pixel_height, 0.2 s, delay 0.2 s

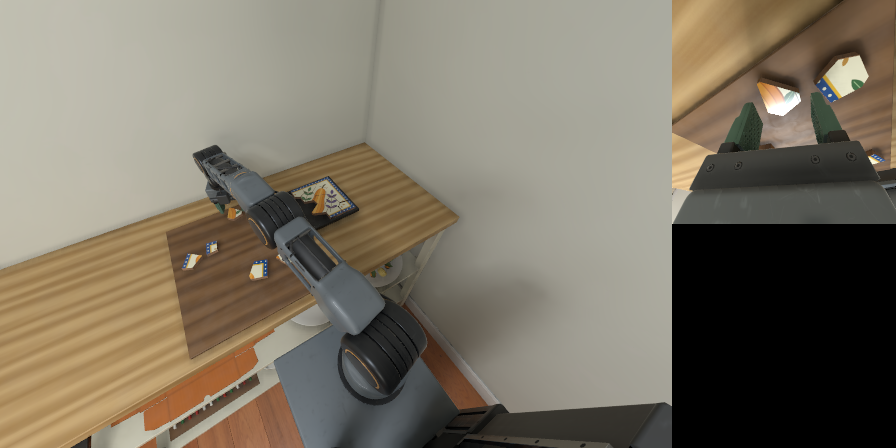R -357 592 580, 0 100 1, 99 0 17, 61. Base. Camera 646, 0 76 64, 100 0 0

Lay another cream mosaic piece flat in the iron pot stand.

R231206053500499500500 B500500500
